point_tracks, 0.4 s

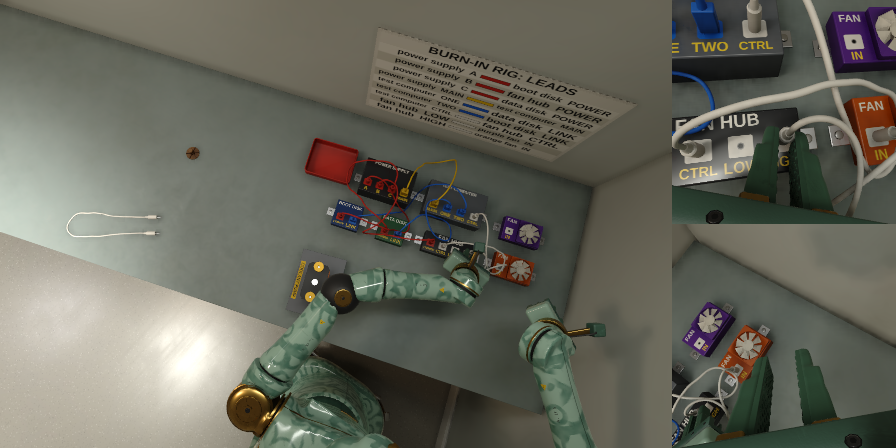R 488 207 980, 51 -9 86, 43 89 -16, 20. L 370 87 1217, 34 -32 88, 81 58 -10, 10. Base. Camera 1272, 1 -19 -98
0: (548.4, 331.9, 0.877)
1: (548.6, 307.3, 0.983)
2: (557.9, 323.9, 0.977)
10: (464.6, 272.5, 1.111)
11: (472.8, 257.5, 1.216)
12: (463.6, 251.1, 1.219)
base: (0.000, 0.000, 0.000)

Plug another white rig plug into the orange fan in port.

0: (548.3, 331.9, 0.877)
1: (548.5, 307.3, 0.983)
2: (557.8, 323.8, 0.977)
10: (463.2, 273.3, 1.124)
11: (469.9, 257.3, 1.229)
12: (463.9, 253.1, 1.231)
